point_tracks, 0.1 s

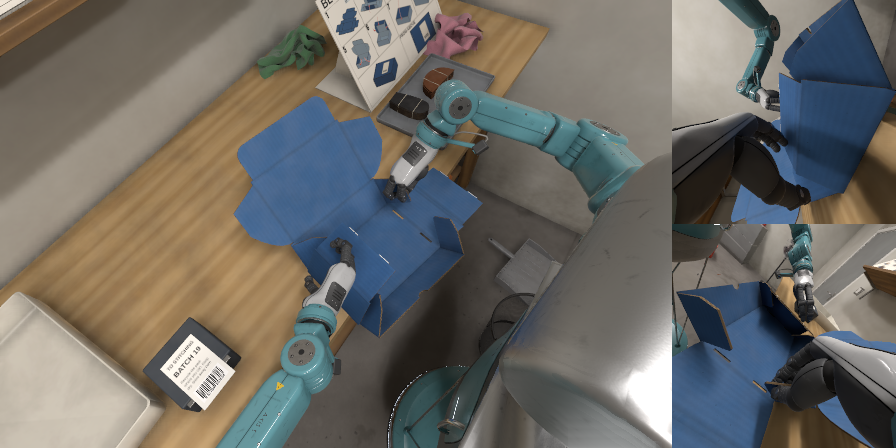R 146 -63 854, -2 50 87, -78 54 -32, 0, tips 15 40 124, 22 50 125, 4 55 124. L -23 79 760, -31 -31 90, -67 74 2, 67, tips 15 -6 125, 21 -87 125, 4 -88 125. Base. Camera 1628, -8 -49 -87
0: (412.0, 158.9, 0.750)
1: (404.9, 191.6, 0.857)
2: (398.2, 196.3, 0.851)
3: (0.015, 0.040, 0.124)
4: (0.022, 0.050, 0.125)
5: (0.004, 0.055, 0.124)
10: (343.6, 292.6, 0.652)
11: (308.0, 280.3, 0.760)
12: (338.1, 247.2, 0.759)
13: (0.015, -0.006, 0.125)
14: (0.021, -0.087, 0.125)
15: (0.004, -0.088, 0.125)
base: (0.000, 0.000, 0.000)

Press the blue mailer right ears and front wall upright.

0: (422.1, 172.4, 0.751)
1: (408.0, 198.1, 0.863)
2: (401.5, 202.9, 0.857)
3: (0.019, 0.068, 0.109)
4: (0.019, 0.032, 0.115)
5: (0.005, 0.045, 0.119)
10: (343.6, 291.5, 0.650)
11: (307.7, 279.5, 0.759)
12: (338.0, 246.3, 0.758)
14: (0.022, -0.087, 0.126)
